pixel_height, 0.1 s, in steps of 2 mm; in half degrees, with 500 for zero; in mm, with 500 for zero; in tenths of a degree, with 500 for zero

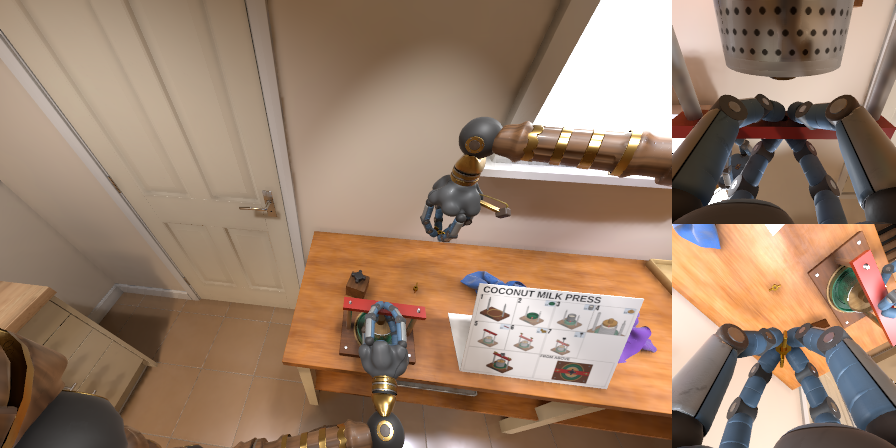R 296 531 499, 0 100 0, -100 0 1, 13, tips 0 -16 179, 15 0 179, 0 17 179, -18 0 179. L 136 705 352, 12 0 99, -70 71 8, 17, tips 0 20 178, 16 4 176, -4 -17 177, -17 -5 177. Base. Camera 1750, 0 71 71, 100 0 0

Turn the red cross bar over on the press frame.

R440231609500500500488t500508496i489497494m499491495r512501494 L383309522500500500485t500483491i484491490m508520488r522511487 B500500500
